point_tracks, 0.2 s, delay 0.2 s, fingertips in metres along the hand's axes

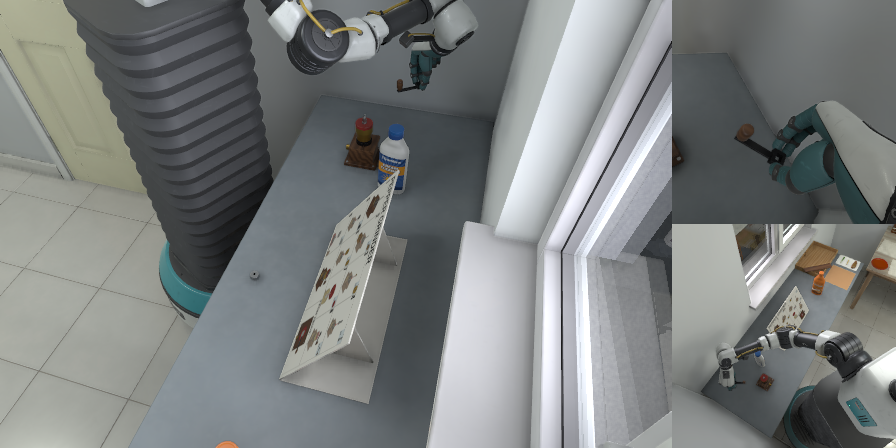R 213 -359 1231, 2 66 75, -26 -72 64, 14, tips 15 31 124, 23 60 125, 6 60 125, -10 42 56, -22 42 51. Base. Camera 873, -2 -66 -75
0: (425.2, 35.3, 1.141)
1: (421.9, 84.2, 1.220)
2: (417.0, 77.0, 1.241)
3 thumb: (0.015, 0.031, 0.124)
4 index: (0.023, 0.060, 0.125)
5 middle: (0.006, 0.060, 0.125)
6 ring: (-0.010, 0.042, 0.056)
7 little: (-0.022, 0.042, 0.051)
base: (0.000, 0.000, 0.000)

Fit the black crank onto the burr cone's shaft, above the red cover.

0: (425.6, 34.7, 1.141)
1: (421.2, 82.2, 1.224)
2: (418.2, 77.8, 1.237)
3 thumb: (0.016, 0.042, 0.121)
4 index: (0.022, 0.054, 0.124)
5 middle: (0.006, 0.054, 0.123)
6 ring: (-0.011, 0.042, 0.056)
base: (-0.030, -0.011, 0.052)
